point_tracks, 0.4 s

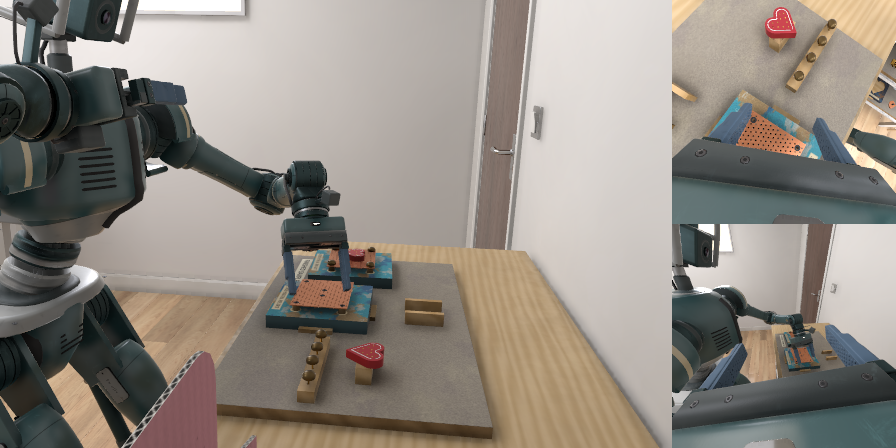R -231 -131 652, 26 -17 95, 94 -15 -29, 110. L -29 108 1017, 12 94 -32, -97 4 -25, 86. Base. Camera 458, 2 -97 -25
0: (50.9, 102.6, 0.538)
1: (81.6, 118.0, 0.671)
2: (179.2, 93.2, 0.633)
10: (311.0, 220.5, 1.055)
11: (288.8, 286.8, 1.003)
12: (347.8, 282.7, 1.030)
base: (0.000, 0.000, 0.000)

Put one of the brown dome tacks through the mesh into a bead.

0: (50.8, 102.6, 0.538)
1: (81.5, 118.0, 0.671)
2: (179.1, 93.2, 0.633)
10: (297.3, 229.2, 0.996)
11: (301.2, 299.2, 0.952)
12: (328.3, 294.0, 0.977)
